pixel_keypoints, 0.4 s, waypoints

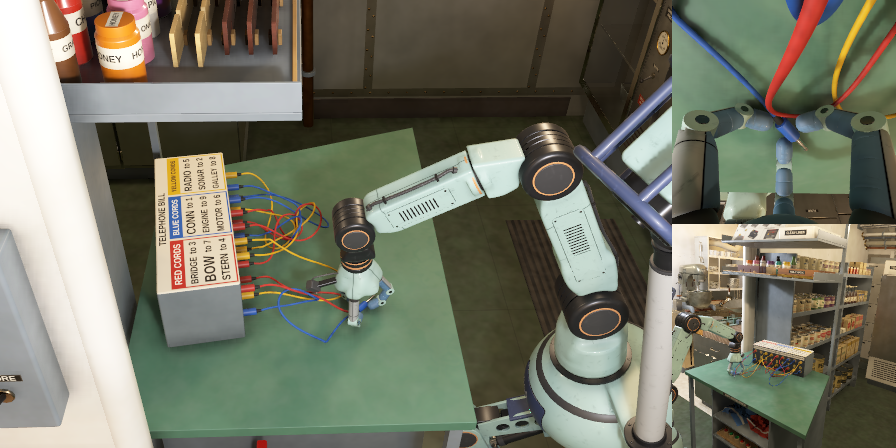R 52 175 1502, 8 69 72, 25 -71 66, 26, tips 0 -21 132, 17 12 131, -19 11 133. Base. Camera 1112, 2 -76 -65

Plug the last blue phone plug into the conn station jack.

R520572501521644499527614502t500497502i505498503m500500500 B500500500
